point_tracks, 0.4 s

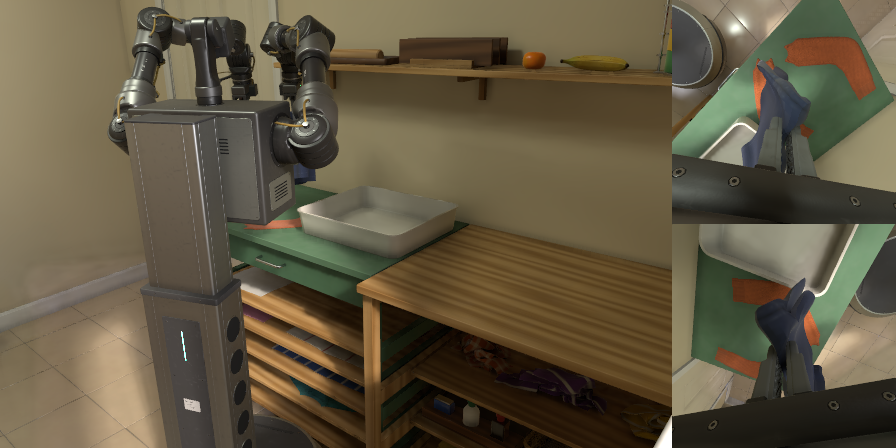R -132 -356 1947, 6 89 45, -15 46 -88, 7. L -301 -358 1975, 6 89 46, 14 -46 87, 7. Base. Camera 704, -4 -94 -34
0: (292.1, 80.1, 1.893)
1: (296.4, 114.9, 1.959)
2: (294.7, 117.3, 1.935)
10: (241.4, 81.7, 1.920)
11: (247.2, 115.9, 1.987)
12: (245.0, 118.3, 1.963)
base: (0.000, 0.000, 0.000)

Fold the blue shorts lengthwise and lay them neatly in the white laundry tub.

0: (292.5, 79.7, 1.891)
1: (296.7, 114.6, 1.957)
2: (295.2, 116.8, 1.935)
10: (241.7, 81.3, 1.918)
11: (247.3, 115.6, 1.984)
12: (245.3, 117.9, 1.962)
base: (0.000, 0.000, -0.224)
